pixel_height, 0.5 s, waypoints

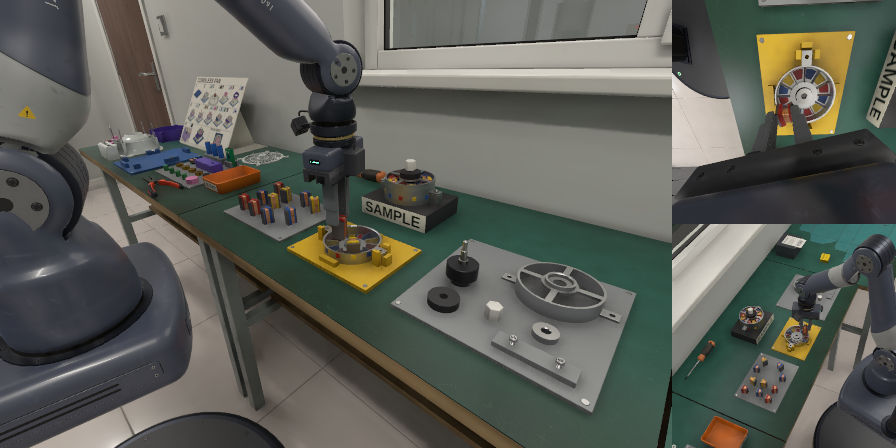R -11 248 525, -1 100 1, 50 0 86, 23. Base. Camera 343, -2 45 89, 100 6 0

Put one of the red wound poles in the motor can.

R338228066500501500477
